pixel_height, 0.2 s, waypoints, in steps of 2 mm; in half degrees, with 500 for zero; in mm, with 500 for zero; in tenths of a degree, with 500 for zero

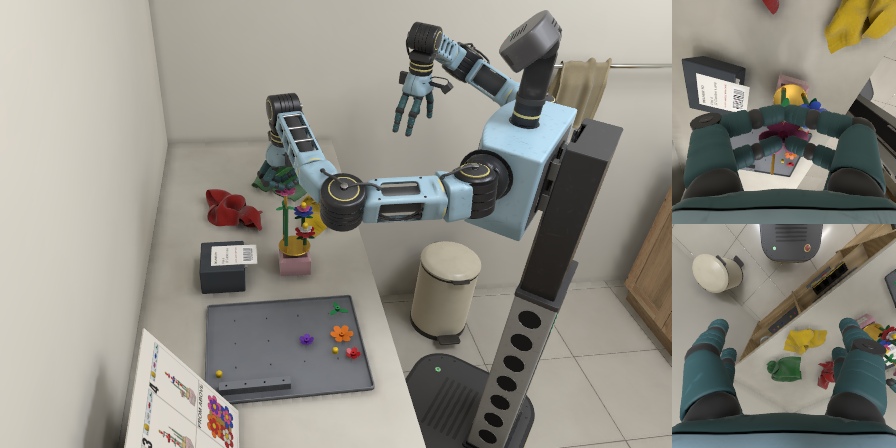R 243 666 1387, 0 100 0, -53 0 -85, 112, tips 19 -66 131, 19 66 131, -19 66 131, -19 -66 131. L -90 792 1217, 0 100 0, 91 0 41, 0, tips 19 6 108, 19 -6 108, -19 -9 108, -19 9 109. Base. Camera 1855, 3 59 81, 100 -6 0

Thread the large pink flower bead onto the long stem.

R412119595500500500500 L282188531500499500500t500498499i500504497m500506496r500494496
